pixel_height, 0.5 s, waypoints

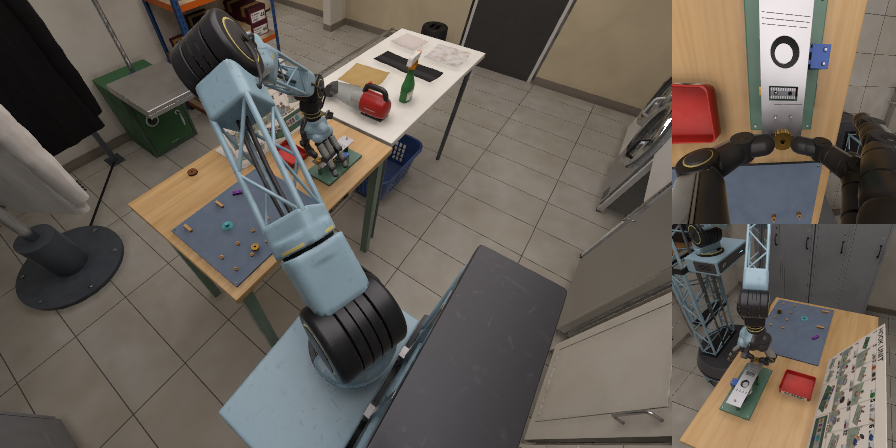R -62 779 881, 9 99 -7, 78 -11 -62, 18, tips 0 -23 158, 30 98 175, 0 18 161, -30 99 175. Base. Camera 862, 0 81 59, 100 0 0

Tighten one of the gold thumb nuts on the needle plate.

R319159081500599499485t500505498i500500500m500492496r500500500 B500500500
